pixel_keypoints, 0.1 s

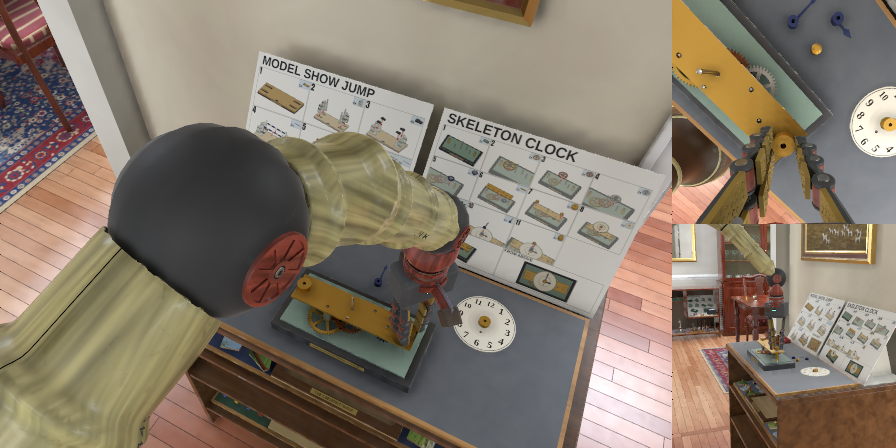R 126 173 874, -1 63 77, 92 -29 25, 23. Base. Camera 895, 1 -64 -77

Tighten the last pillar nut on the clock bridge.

R582594501562649508584653493 B500500500
